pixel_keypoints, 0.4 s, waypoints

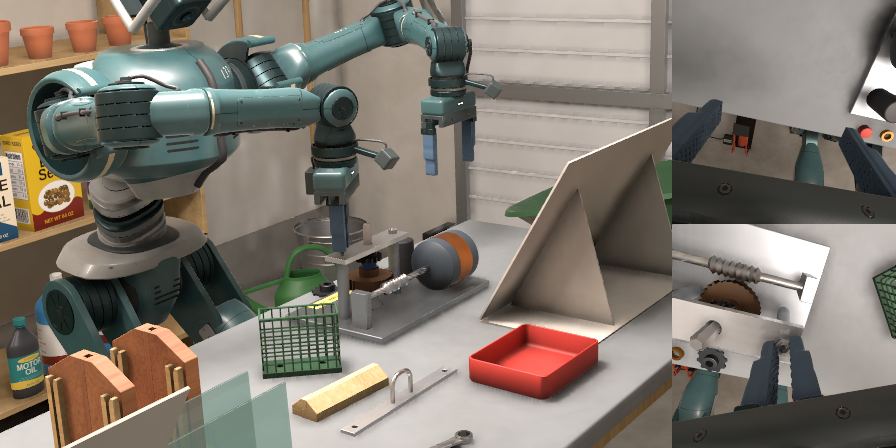R 7 27 1690, 6 96 28, -20 29 -94, 12. L 205 -112 2010, 6 96 27, -62 25 -74, 110. Base. Camera 625, -6 -96 -27

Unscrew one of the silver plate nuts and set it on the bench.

R499411501505523498503529504 L611307500 B500500500
